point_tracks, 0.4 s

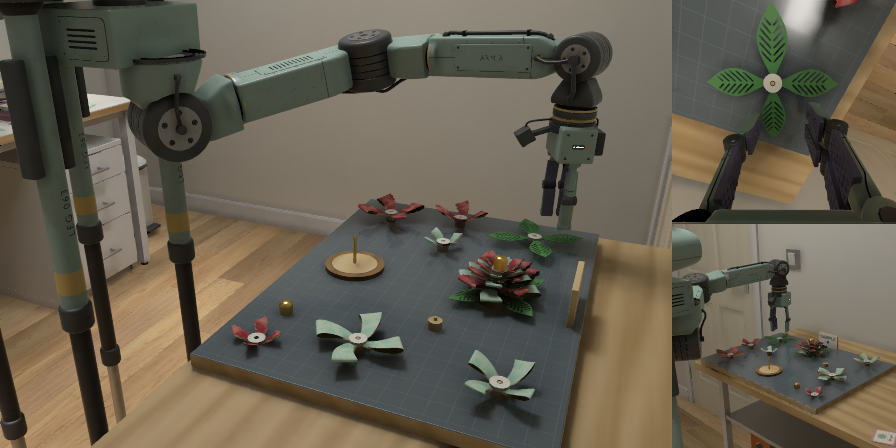R 363 -19 1013, 0 92 39, 7 -39 92, 48. Base. Camera 449, 0 -92 -39
0: (569.6, 139.0, 0.966)
1: (564.6, 219.2, 0.982)
2: (553.8, 203.5, 1.044)
base: (0.000, 0.000, 0.000)

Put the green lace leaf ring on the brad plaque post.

0: (576.1, 152.0, 0.960)
1: (570.8, 232.5, 0.975)
2: (559.8, 216.0, 1.037)
